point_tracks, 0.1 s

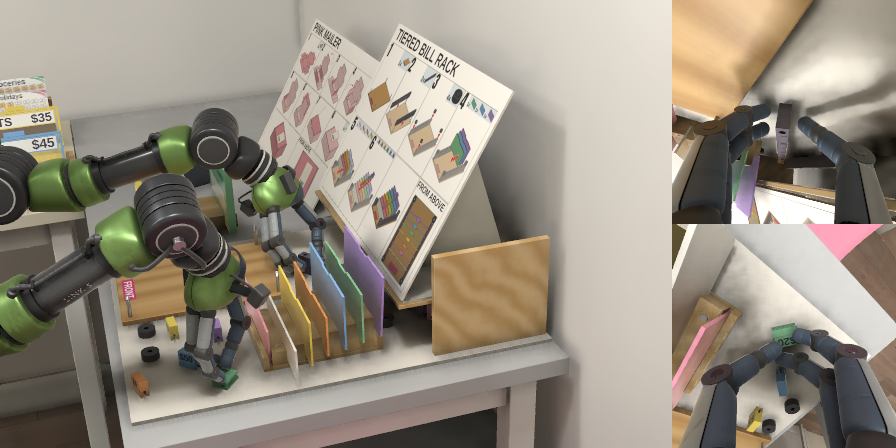R -148 179 1233, 2 94 34, -52 30 -80, 1, tips 0 -11 141, 12 18 147, -12 -4 139. L -48 54 1507, 40 91 -4, 68 -27 68, 30, tips 0 24 145, 12 -23 147, -12 -23 147. Base. Camera 691, -5 -91 -41
0: (213.5, 276.5, 1.191)
1: (224.7, 359.1, 1.241)
2: (214.7, 365.9, 1.224)
3: (0.000, -0.011, 0.141)
4: (0.012, 0.018, 0.147)
5: (-0.012, -0.004, 0.139)
10: (274.2, 187.9, 1.511)
11: (315.8, 252.9, 1.524)
12: (293.4, 262.4, 1.490)
13: (0.000, 0.024, 0.145)
14: (0.012, -0.023, 0.147)
15: (-0.012, -0.023, 0.147)
base: (0.000, 0.000, 0.000)

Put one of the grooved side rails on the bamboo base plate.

0: (214.1, 283.1, 1.193)
1: (224.3, 364.8, 1.244)
2: (214.7, 371.5, 1.228)
3: (0.000, 0.007, 0.131)
4: (0.012, -0.010, 0.135)
5: (-0.012, -0.008, 0.137)
10: (274.7, 188.1, 1.512)
11: (316.1, 253.4, 1.524)
12: (294.2, 262.6, 1.490)
13: (0.000, 0.022, 0.145)
14: (0.012, -0.020, 0.147)
15: (-0.012, -0.021, 0.147)
